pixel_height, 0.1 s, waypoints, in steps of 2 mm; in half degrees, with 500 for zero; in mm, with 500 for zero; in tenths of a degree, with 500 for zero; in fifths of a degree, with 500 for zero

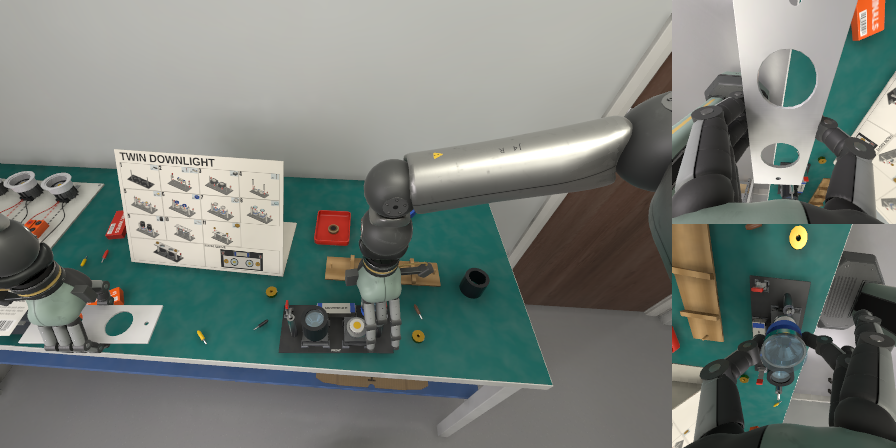R 75 589 309, 0 100 0, 17 0 -99, 37, tips 0 -28 145, 23 82 144, 0 26 146, -23 78 145. L -436 565 254, 0 100 -1, 0 1 100, 48, tips 0 37 144, 23 -28 146, 0 -28 146, -23 -29 146. Base. Head 0 48. Camera 1527, 0 74 67, 100 0 0

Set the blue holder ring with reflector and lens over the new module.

R360311457500500501485t500514496i500500500m500480494r500501500 L097325481500500500486t500490499i500506499m500506499r500505499 B500500500 E500500
